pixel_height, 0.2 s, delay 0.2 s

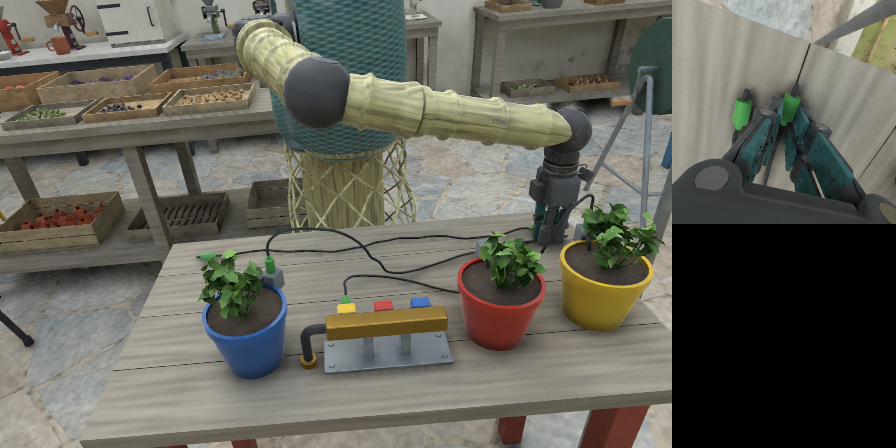R 412 567 822, 1 100 -1, 5 -1 -100, 14. Camera 588, -4 52 85, 100 8 0

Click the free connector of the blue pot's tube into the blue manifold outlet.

R548228034500500500486
